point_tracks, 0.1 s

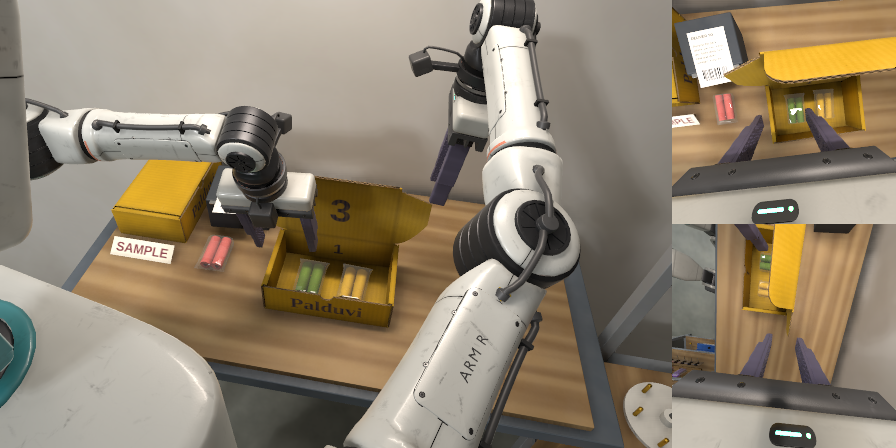R 162 -60 753, -14 69 71, 17 -69 71, 44. L -82 26 789, 8 49 87, 99 7 -14, 78. Base. Camera 1517, 4 -71 -71
0: (463.6, 120.2, 0.669)
1: (437.9, 197.8, 0.731)
2: (438.8, 172.2, 0.776)
10: (270.4, 200.6, 0.685)
11: (314.4, 241.5, 0.782)
12: (256.1, 236.7, 0.796)
base: (0.000, 0.000, 0.000)

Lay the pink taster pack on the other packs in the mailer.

0: (463.4, 120.1, 0.669)
1: (437.7, 197.7, 0.731)
2: (438.6, 172.1, 0.776)
10: (238.8, 195.8, 0.698)
11: (283.5, 235.2, 0.799)
12: (226.0, 230.6, 0.808)
